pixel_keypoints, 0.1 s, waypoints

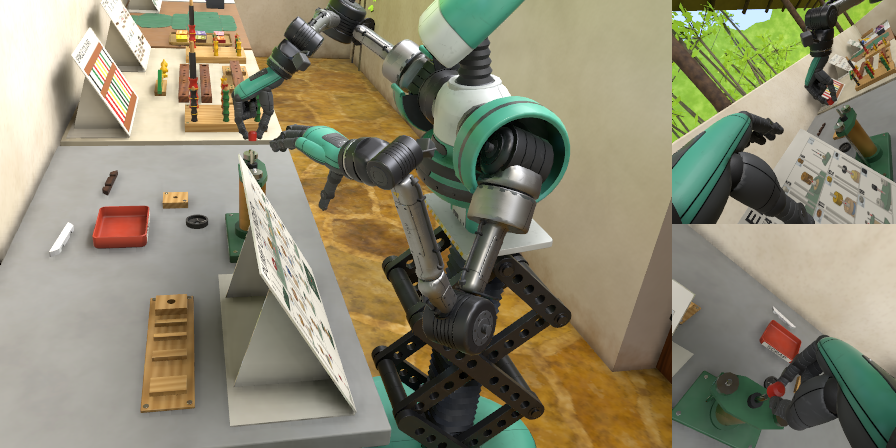R -175 -190 1343, -6 89 45, -98 4 -20, 3, tips 15 33 124, 16 59 125, 7 45 63, -10 43 56, -22 42 51. L -48 -83 1063, -45 48 75, 49 84 -23, 96, tips 15 12 123, 21 -106 124, 4 -106 125, -13 -107 122, -28 -104 102. Base. Camera 1536, 7 -89 -46

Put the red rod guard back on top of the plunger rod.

R416281504419367502411367503t501506498i500493498m500500501r500500500l501499501 L503359501 B500500500
